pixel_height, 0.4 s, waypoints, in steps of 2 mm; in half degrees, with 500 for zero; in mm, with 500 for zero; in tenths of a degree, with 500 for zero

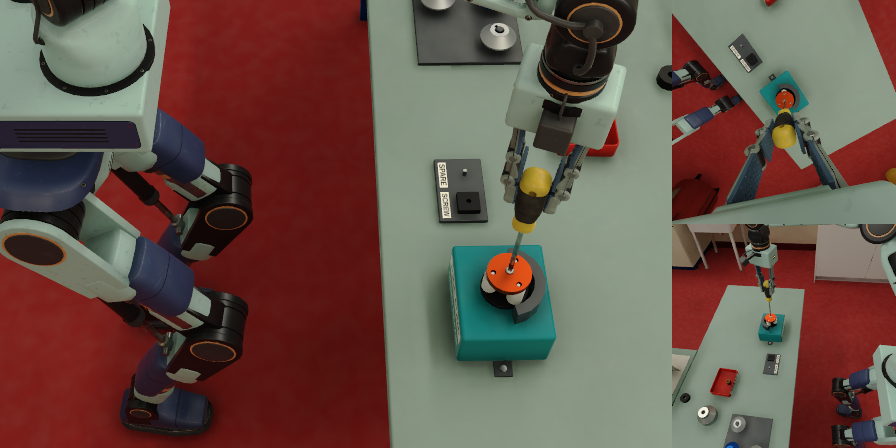R 218 834 581, -1 100 0, 95 1 -32, 31. Base. Camera 1891, 0 84 54, 100 -1 0

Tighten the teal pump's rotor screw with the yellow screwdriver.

R536189529501389500492 B500500500
